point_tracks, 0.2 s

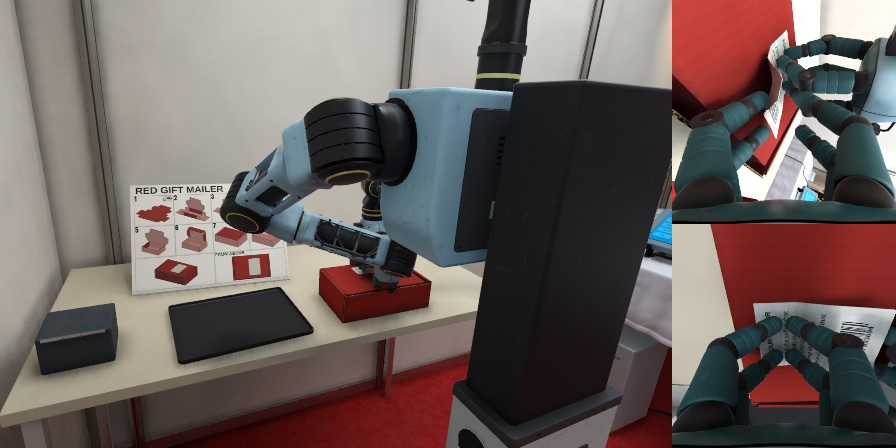R 90 112 1054, -5 96 29, 40 28 -87, 2, tips 19 -9 130, 19 10 131, -19 9 131, -19 -9 131. L 119 109 978, -2 20 98, 4 -98 20, 24, tips 19 19 132, 19 -22 132, -19 -22 130, -19 19 131. Base. Camera 1273, 4 -96 -28
0: (371.3, 222.0, 1.020)
1: (366.1, 262.7, 1.064)
2: (370.0, 265.8, 1.044)
3: (0.019, -0.009, 0.130)
4: (0.019, 0.010, 0.131)
5: (-0.019, 0.009, 0.131)
6: (-0.019, -0.009, 0.131)
10: (389.9, 261.7, 0.861)
11: (382.3, 257.6, 0.983)
12: (382.1, 275.2, 0.974)
13: (0.019, 0.019, 0.132)
14: (0.019, -0.022, 0.132)
15: (-0.019, -0.022, 0.130)
16: (-0.019, 0.019, 0.131)
base: (0.000, 0.000, 0.000)

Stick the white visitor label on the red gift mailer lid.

0: (371.0, 225.5, 1.023)
1: (365.2, 265.3, 1.071)
2: (370.6, 269.7, 1.043)
3: (0.019, -0.016, 0.133)
4: (0.019, 0.011, 0.132)
5: (-0.019, 0.012, 0.132)
6: (-0.019, -0.014, 0.134)
10: (391.8, 262.3, 0.844)
11: (385.7, 258.7, 0.965)
12: (385.1, 276.2, 0.957)
13: (0.018, 0.022, 0.132)
14: (0.019, -0.019, 0.131)
15: (-0.019, -0.020, 0.131)
